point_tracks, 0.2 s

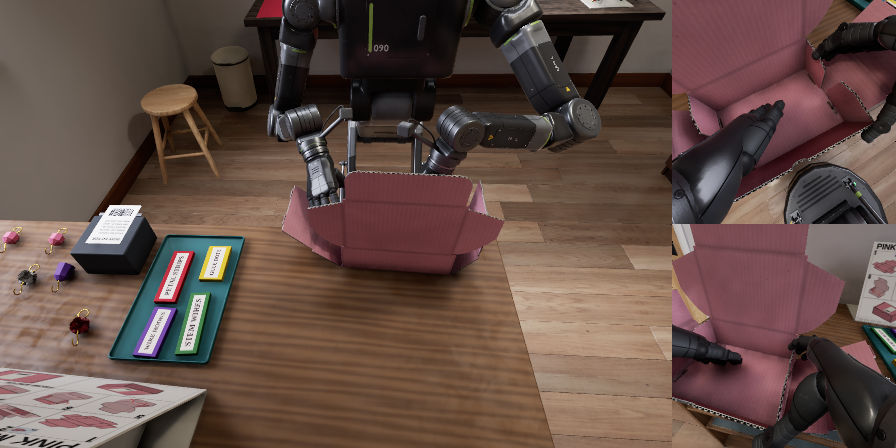R 33 -30 850, 57 68 46, -18 65 -74, 96, tips 20 -25 115, 22 117 117, 4 120 116, -12 116 116, -28 113 96. L 159 -42 887, -24 24 94, 18 -94 29, 30, tips 55 -104 75, 27 -144 97, 5 -153 102, -18 -144 98, -40 -122 86. Base. Camera 1454, -4 -67 -74
0: (318.1, 169.6, 0.795)
1: (353.4, 194.3, 0.893)
2: (345.7, 226.7, 0.808)
3: (0.020, -0.025, 0.115)
4: (0.022, 0.117, 0.117)
5: (0.004, 0.120, 0.116)
6: (-0.012, 0.116, 0.116)
7: (-0.028, 0.113, 0.096)
10: (427.7, 188.0, 0.774)
11: (404.8, 195.1, 0.894)
12: (402.0, 214.9, 0.879)
13: (0.055, -0.104, 0.075)
14: (0.027, -0.144, 0.097)
15: (0.005, -0.153, 0.102)
16: (-0.018, -0.144, 0.098)
17: (-0.040, -0.122, 0.086)
base: (0.000, 0.000, 0.000)

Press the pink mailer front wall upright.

0: (316.9, 171.9, 0.792)
1: (352.4, 196.6, 0.890)
2: (344.5, 229.3, 0.804)
3: (0.015, -0.020, 0.118)
4: (0.021, 0.115, 0.118)
5: (0.004, 0.119, 0.117)
6: (-0.013, 0.115, 0.116)
7: (-0.028, 0.112, 0.097)
10: (427.1, 195.7, 0.785)
11: (404.5, 199.7, 0.903)
12: (402.5, 213.8, 0.897)
14: (0.027, -0.143, 0.096)
15: (-0.003, -0.139, 0.115)
16: (-0.019, -0.143, 0.099)
17: (-0.040, -0.123, 0.085)
